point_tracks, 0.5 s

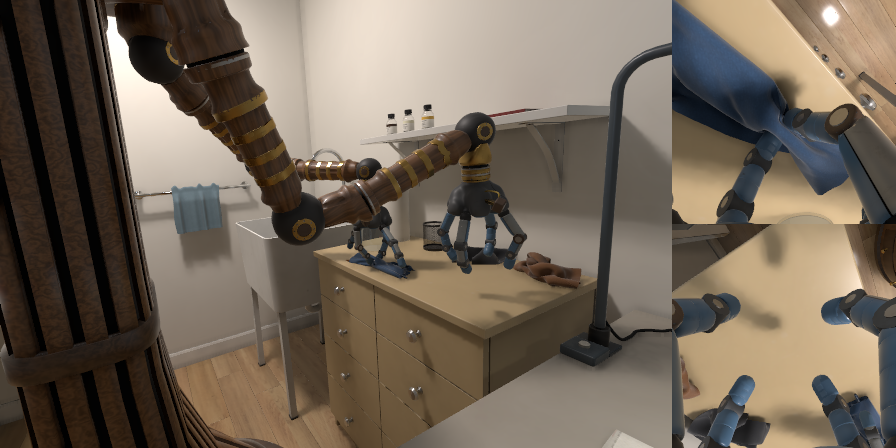R 330 77 786, 12 96 23, -71 -8 70, 104, tips 0 -66 179, 59 0 179, 0 58 179, -59 0 179. L 123 112 1105, 7 98 18, -87 15 -48, 10, tips 0 14 179, 140 0 160, 0 -16 179, -144 0 159. Base. Camera 494, -7 -98 -18
0: (475.5, 205.7, 0.758)
1: (505.2, 260.3, 0.743)
2: (451.6, 252.3, 0.830)
3: (0.000, -0.066, 0.179)
4: (0.059, 0.000, 0.179)
5: (0.000, 0.058, 0.179)
6: (-0.059, 0.000, 0.179)
10: (370.9, 221.3, 1.083)
11: (368.9, 258.3, 1.098)
12: (376.4, 256.5, 1.112)
13: (0.000, 0.014, 0.179)
14: (0.140, 0.000, 0.160)
15: (0.000, -0.016, 0.179)
16: (-0.144, 0.000, 0.159)
base: (0.000, 0.000, 0.000)

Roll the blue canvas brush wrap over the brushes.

0: (479.9, 206.2, 0.745)
1: (507.0, 260.6, 0.737)
2: (459.9, 253.2, 0.816)
3: (0.000, -0.055, 0.179)
4: (0.052, 0.000, 0.179)
5: (0.000, 0.052, 0.179)
6: (-0.052, 0.000, 0.179)
10: (376.9, 222.5, 1.056)
11: (376.3, 260.1, 1.073)
12: (381.3, 258.9, 1.082)
13: (0.000, 0.009, 0.176)
14: (0.140, 0.000, 0.161)
15: (0.000, -0.008, 0.175)
16: (-0.143, 0.000, 0.159)
